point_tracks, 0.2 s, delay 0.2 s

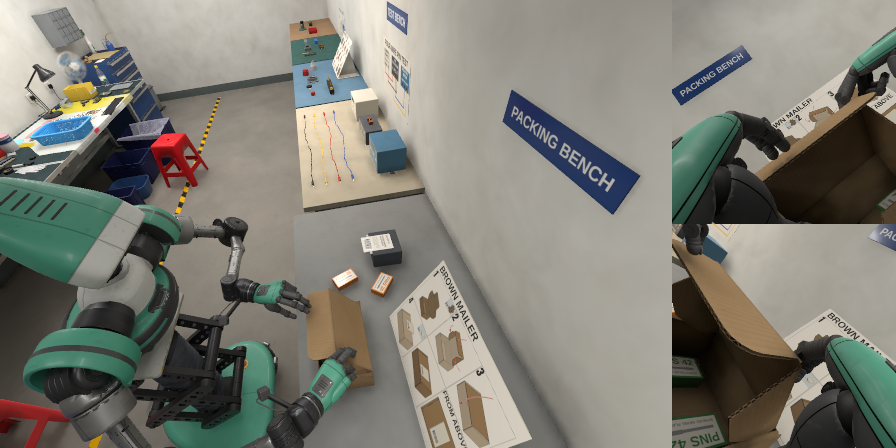R 16 374 785, 42 29 86, 43 -90 9, 74, tips 15 2 124, 23 91 126, 6 91 125, -10 40 66, -22 39 60. L -107 254 886, 81 52 26, -53 48 70, 71, tips 15 -4 125, 23 -89 126, 7 -90 125, -10 -40 66, -21 -39 60. Base. Camera 961, -11 -71 -69
0: (319.4, 375.5, 0.682)
1: (333.3, 386.1, 0.781)
2: (349.1, 351.7, 0.789)
3: (0.015, 0.002, 0.124)
4: (0.023, 0.091, 0.126)
5: (0.006, 0.091, 0.125)
6: (-0.010, 0.040, 0.066)
7: (-0.022, 0.039, 0.060)
10: (261.8, 291.5, 0.855)
11: (291.2, 315.1, 0.917)
12: (305.2, 306.3, 0.854)
13: (0.015, -0.004, 0.125)
14: (0.023, -0.089, 0.126)
15: (0.007, -0.090, 0.125)
16: (-0.010, -0.040, 0.066)
17: (-0.021, -0.039, 0.060)
base: (0.000, 0.000, 0.000)

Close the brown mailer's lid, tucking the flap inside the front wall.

0: (326.2, 376.7, 0.692)
1: (337.0, 388.0, 0.791)
2: (352.5, 354.1, 0.802)
3: (0.016, 0.002, 0.124)
4: (0.024, 0.088, 0.126)
7: (-0.021, 0.039, 0.060)
10: (262.3, 318.4, 0.831)
11: (292.4, 340.8, 0.893)
12: (306.9, 333.7, 0.830)
14: (0.024, -0.090, 0.126)
16: (-0.010, -0.040, 0.065)
17: (-0.021, -0.039, 0.059)
